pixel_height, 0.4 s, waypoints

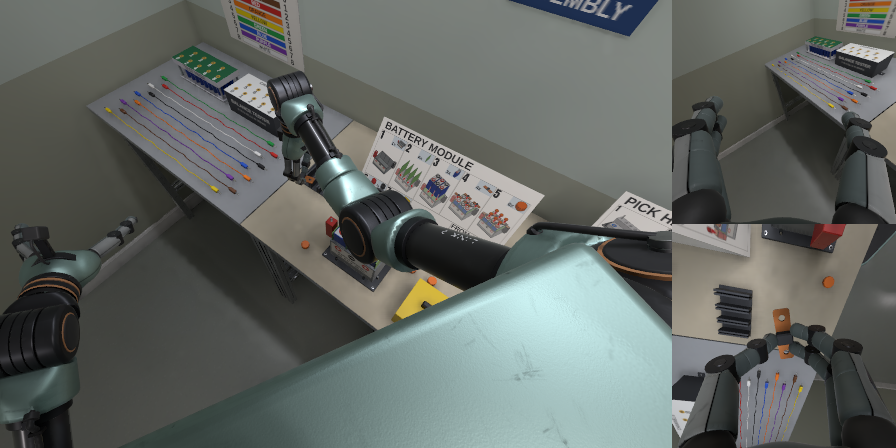R -90 603 511, 0 100 0, -42 0 -91, 12, tips 0 -15 145, 12 15 147, -12 13 147. L -445 451 257, -40 37 84, 91 26 32, 126, tips 0 75 145, 12 -74 147, -12 -74 147. Base. Camera 800, 0 86 51, 100 0 0

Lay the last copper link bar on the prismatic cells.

R300173198500500500489t500508497i500492497m500496498 L076231349500500500500 B436580388
